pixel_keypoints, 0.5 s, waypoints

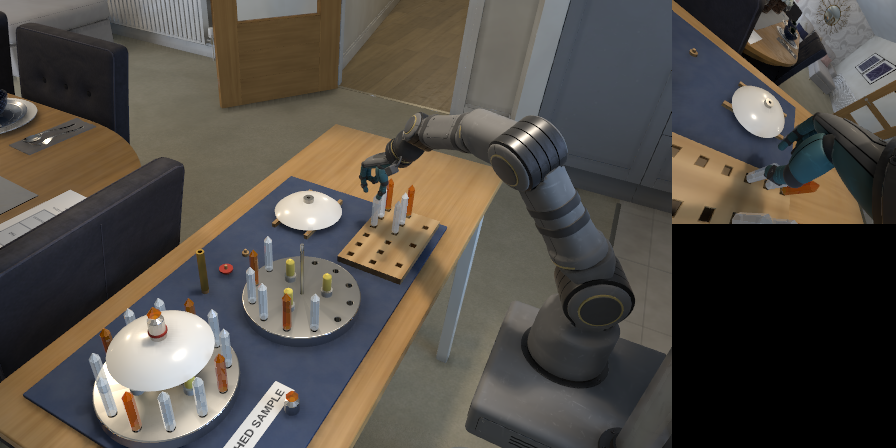R 83 -74 1228, -5 81 59, -69 -45 57, 16, tips 13 20 104, 13 60 106, 5 37 62. Base. Camera 1607, 4 -81 -59

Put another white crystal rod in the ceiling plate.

R544399524546471521533460524t500501500i500500500m500500500 B500500500
